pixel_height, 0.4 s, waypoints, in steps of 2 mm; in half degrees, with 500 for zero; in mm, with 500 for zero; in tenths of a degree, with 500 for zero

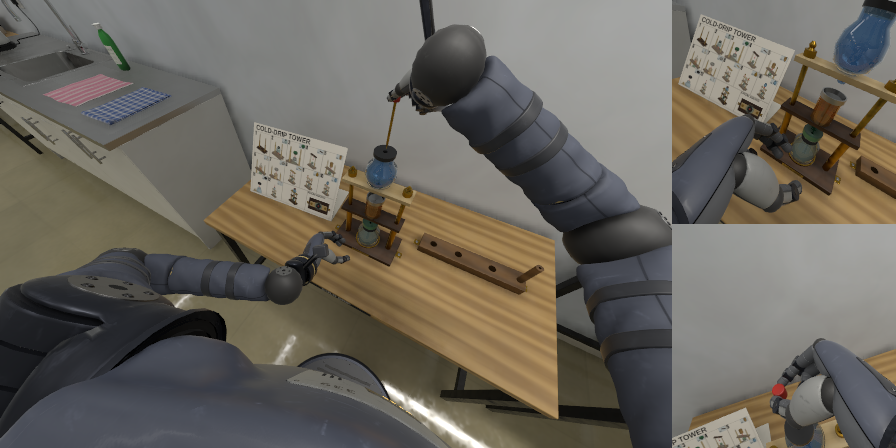R 126 205 477, -41 62 67, 85 0 52, 5, tips 15 32 124, 16 59 125, 7 45 63, -10 43 56, -22 42 51. L 18 541 315, 73 64 23, 30 0 -95, 37, tips 15 -21 124, 24 -73 126, 6 -73 125, -10 -40 66, -22 -39 59. Base. Camera 1453, 0 80 60, 100 0 0

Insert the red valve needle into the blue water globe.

R392122594499500501495t502514495i502486495m500500500r500500500l501499500 L341249456500500500501t500500500i501500499m500500500r500500500l500500500 B500500500
